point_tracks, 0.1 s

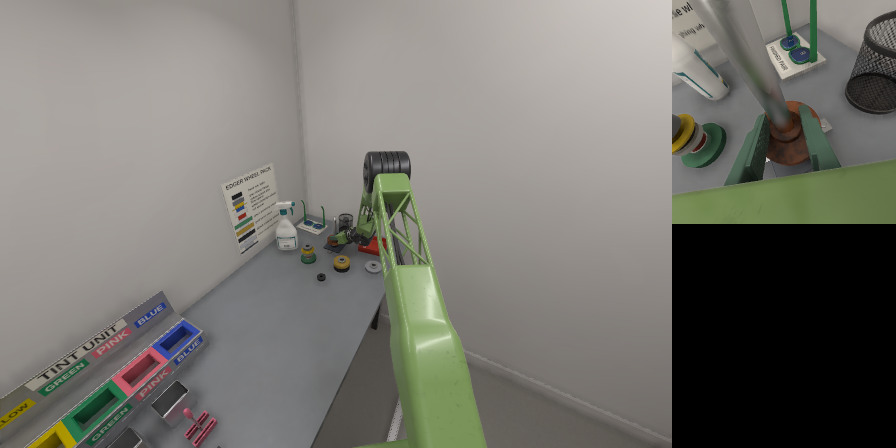R -14 68 1317, -62 8 78, 70 -39 60, 37. Head -7 33. Camera 851, 0 -83 -55
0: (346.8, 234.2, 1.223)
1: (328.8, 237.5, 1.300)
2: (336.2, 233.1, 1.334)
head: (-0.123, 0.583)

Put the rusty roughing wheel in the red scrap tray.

0: (347.3, 227.2, 1.198)
1: (331.4, 229.5, 1.285)
2: (334.0, 227.9, 1.297)
